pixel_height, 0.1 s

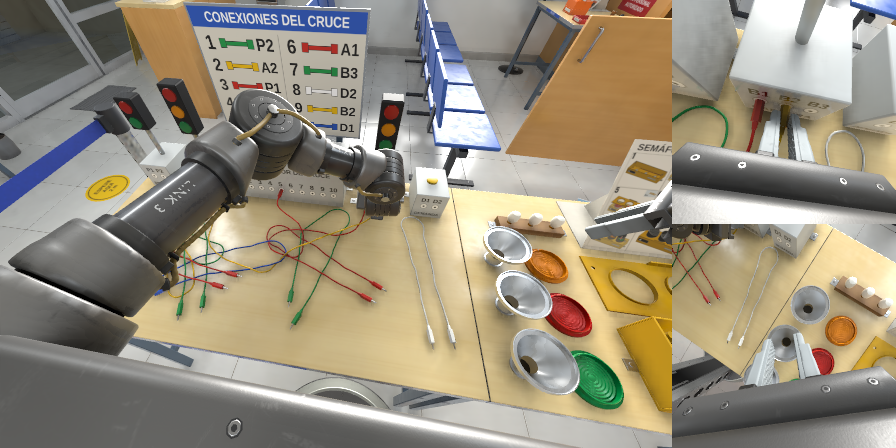R 432 320 251, -25 91 34, 81 0 59, 26. L 123 556 520, 11 76 65, 99 0 -17, 12. Base. Camera 617, 0 78 62, 100 0 0

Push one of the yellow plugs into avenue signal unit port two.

R602225297 L376204061500500500488 B500500500
